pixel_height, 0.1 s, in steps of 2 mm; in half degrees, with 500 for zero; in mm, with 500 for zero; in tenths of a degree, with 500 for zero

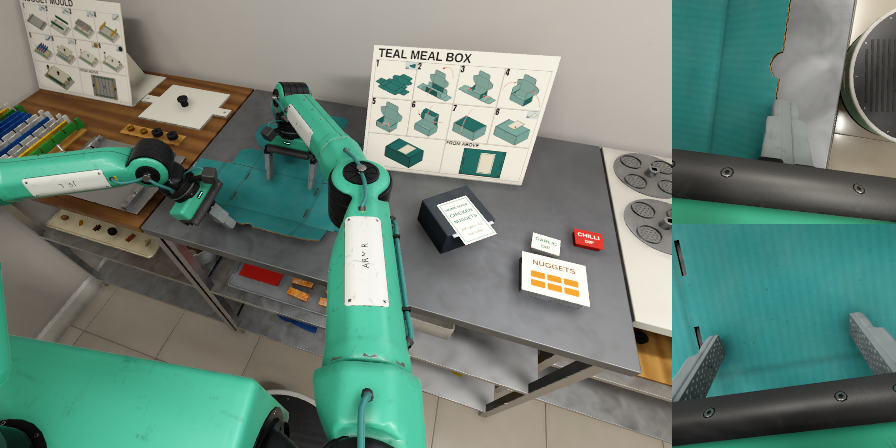R -145 643 627, -13 92 -38, -95 0 33, 110. L -270 612 462, 45 90 -2, -33 14 -94, 0. Base. Camera 1521, -3 80 59, 100 3 0

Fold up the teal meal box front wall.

R289182434499499499501 L231211462503495506500 B500500500
